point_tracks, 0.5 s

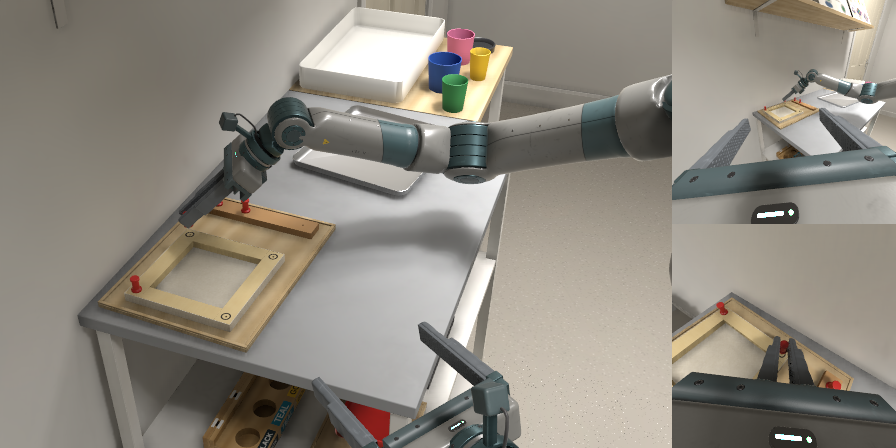R -267 -15 1465, -73 60 32, -12 -57 81, 15. L 45 154 897, -48 -37 79, 86 -39 34, 128. Base. Camera 1726, 0 -81 -58
0: (233.0, 173.2, 1.427)
1: (186.7, 220.2, 1.451)
2: (187.2, 209.3, 1.479)
10: (439.7, 424.0, 0.802)
11: (430.6, 332.9, 0.923)
12: (318.0, 393.3, 0.872)
base: (0.000, 0.000, 0.000)

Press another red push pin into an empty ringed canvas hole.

0: (233.1, 180.1, 1.433)
1: (187.1, 224.4, 1.464)
2: (187.4, 218.1, 1.480)
10: (439.9, 423.7, 0.803)
11: (430.7, 332.6, 0.923)
12: (318.2, 393.0, 0.872)
